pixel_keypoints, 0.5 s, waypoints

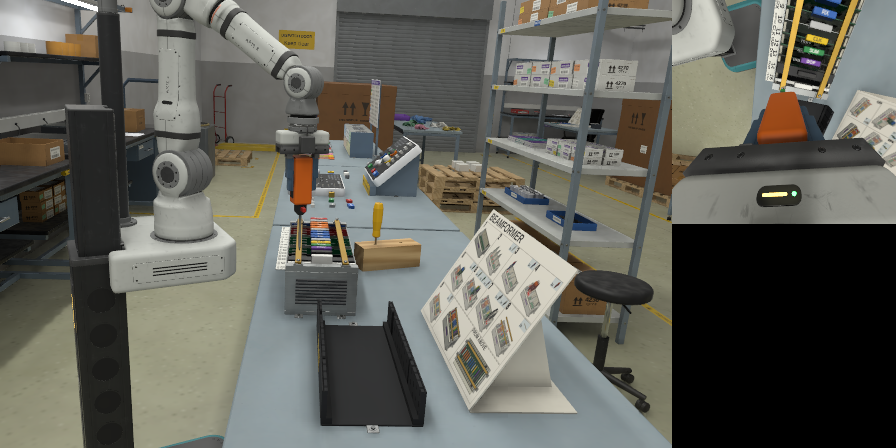R -78 -88 1261, -4 97 26, 94 -5 34, 42. Base. Camera 549, 5 -97 -26

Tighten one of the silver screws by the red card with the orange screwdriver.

R468333639457403638477403634 B500500500
